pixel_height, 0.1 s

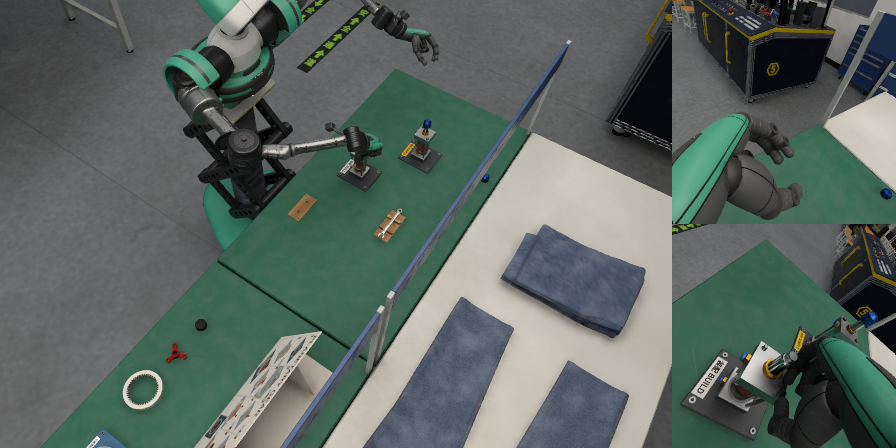R 118 1445 1213, -1 100 -1, 58 1 81, 7, tips 18 32 106, 18 63 108, 7 44 73, -10 40 64, -22 39 59. L 352 1303 1549, 43 67 -61, -82 -1 -58, 30, tips 15 -24 124, 24 -69 125, 6 -70 125, -10 -40 66, -21 -40 59. Base. Camera 1574, 1 84 55, 100 -2 0

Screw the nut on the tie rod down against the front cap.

R363157126501483500501t500500500i500500500m500500500r500500502l500500501 L428059270500500500501t499500500i500500500m500500500r500500500l500500500 B500500500
